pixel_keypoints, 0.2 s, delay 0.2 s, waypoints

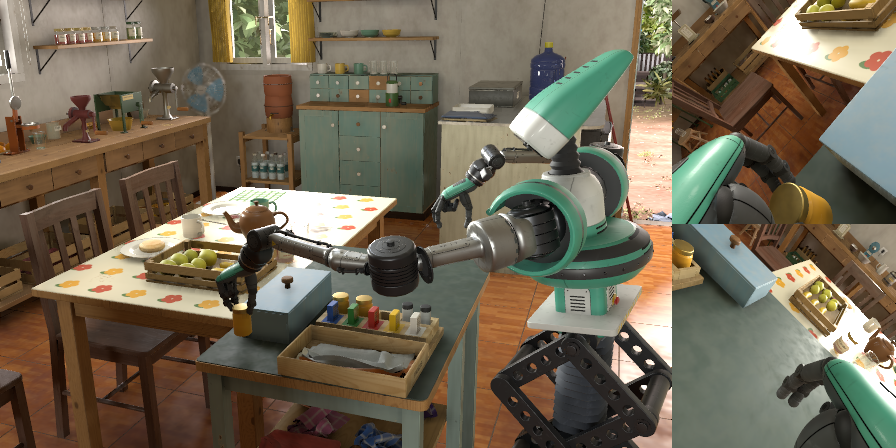R 339 -2 2032, 2 95 30, -98 -4 18, 62, tips 15 9 124, 24 85 126, 6 85 125, -10 40 66, -21 39 60. L -226 197 1674, 3 96 29, 80 15 -58, 34, tips 16 -22 124, 24 -70 125, 6 -71 125, -10 -42 56, -22 -42 51. Base. Camera 1594, -2 -96 -29

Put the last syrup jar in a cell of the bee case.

R616438500631498499600497500t500500500i500500500m500500500r500500500l500500500 L423530488431605489421599487t501484496i499508498m500509497r500498499l501501501 B500500500
